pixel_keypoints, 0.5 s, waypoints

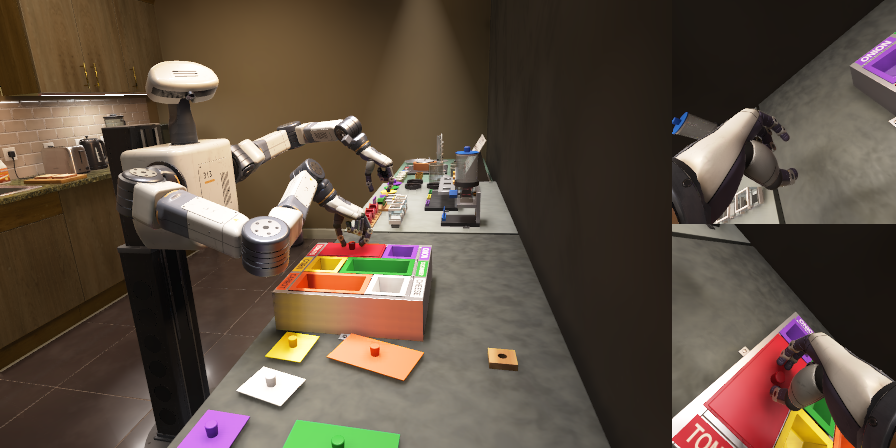R 46 48 1202, 9 96 27, 100 -8 -3, 33, tips 15 22 124, 24 70 125, 6 71 125, -10 41 60, -22 40 55. L 150 -119 1438, 7 96 27, -96 -1 27, 29, tips 11 -14 124, 21 -72 125, 6 -44 74, -9 -40 66, -22 -39 60. Base. Camera 1282, -6 -96 -27

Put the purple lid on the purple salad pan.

R502453446498521445515517451t500501500m500499500r500499505l500499505 L542391500535445501552445499t500500500i500499500m500500500l500500500 B500500500
